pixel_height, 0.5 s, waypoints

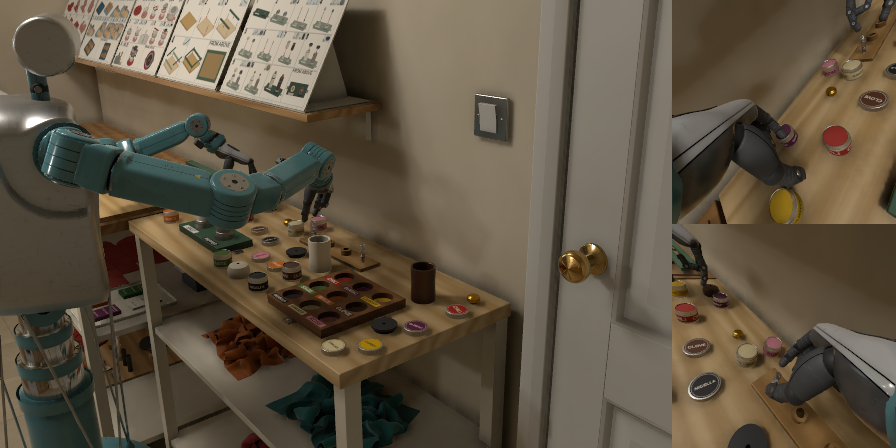R -87 573 1671, -34 92 20, 50 0 87, 18, tips 15 23 124, 15 70 126, 6 43 74. L -294 582 1944, 5 98 -18, -99 3 -16, 35, tips 14 -13 124, 15 -81 126, 6 -44 74. Base. Camera 656, -1 34 94, 100 4 0

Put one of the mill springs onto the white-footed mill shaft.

R320215076500501499500t500500501i500500500m500501501 L246178085503502503501t500500500i500500500m500500500
